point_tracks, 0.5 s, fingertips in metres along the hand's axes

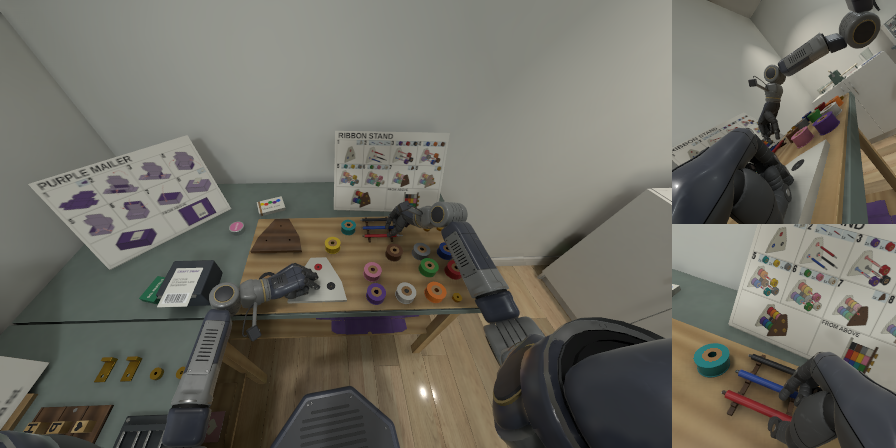R 184 20 780, -41 63 66, -3 -73 68, 12, tips 15 28 124, 15 65 125, 6 44 74, -10 40 66, -21 39 60. L -61 187 661, 59 32 74, -69 67 27, 0, tips 21 -44 80, 17 -51 125, 6 -44 75, -10 -40 66, -23 -38 59. Base. Camera 639, 0 -68 -73
0: (409.3, 205.3, 0.701)
1: (388.7, 232.2, 0.769)
2: (387.0, 225.5, 0.791)
3 thumb: (0.015, 0.028, 0.124)
4 index: (0.015, 0.065, 0.125)
5 middle: (0.006, 0.044, 0.074)
6 ring: (-0.010, 0.040, 0.066)
7 little: (-0.021, 0.039, 0.060)
10: (283.1, 281.1, 0.572)
11: (311.9, 288.4, 0.663)
12: (316.5, 284.4, 0.658)
13 thumb: (0.021, -0.044, 0.080)
14 index: (0.017, -0.051, 0.125)
15 middle: (0.006, -0.044, 0.075)
16 ring: (-0.010, -0.040, 0.066)
17 little: (-0.023, -0.038, 0.059)
base: (0.000, 0.000, 0.000)

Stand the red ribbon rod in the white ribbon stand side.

0: (407.2, 211.0, 0.721)
1: (387.3, 236.8, 0.789)
2: (385.6, 230.1, 0.811)
4 index: (0.015, 0.066, 0.125)
10: (284.8, 282.1, 0.579)
11: (312.7, 289.7, 0.671)
12: (317.3, 285.7, 0.665)
14 index: (0.018, -0.043, 0.122)
16 ring: (-0.010, -0.041, 0.066)
